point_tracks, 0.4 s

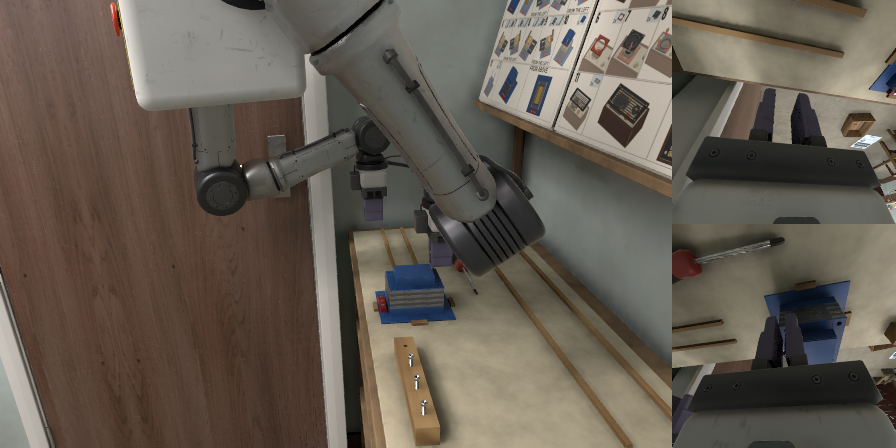R 195 64 960, 5 94 35, 2 35 -94, 8. L 82 -25 1135, 5 94 35, 2 35 -94, 22. Base. Camera 489, -5 -94 -34
0: (440.7, 195.7, 0.918)
1: (437.8, 254.0, 0.973)
2: (441.0, 260.2, 0.947)
10: (370.6, 158.4, 1.093)
11: (373.2, 214.7, 1.115)
12: (371.5, 208.5, 1.155)
base: (0.000, 0.000, 0.000)

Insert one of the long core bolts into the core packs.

0: (440.2, 200.0, 0.921)
1: (437.6, 258.0, 0.975)
2: (440.6, 264.0, 0.950)
10: (370.8, 158.4, 1.093)
11: (373.3, 214.7, 1.115)
12: (371.6, 208.5, 1.155)
